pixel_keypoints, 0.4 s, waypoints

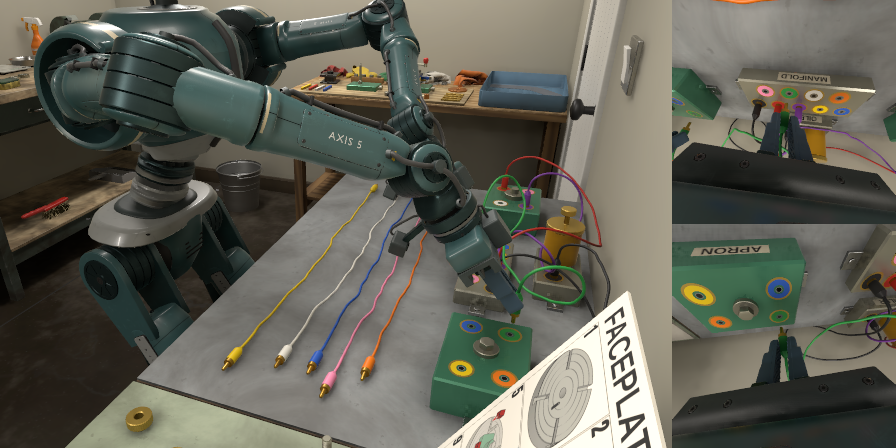R 222 94 663, 60 75 27, 15 -44 89, 11. L 228 22 867, 51 86 6, 54 -37 76, 12. Base. Camera 484, 0 -90 -44

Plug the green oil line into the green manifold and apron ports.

R621512505672623513669609498 L599432505636521500632528510 B500500500
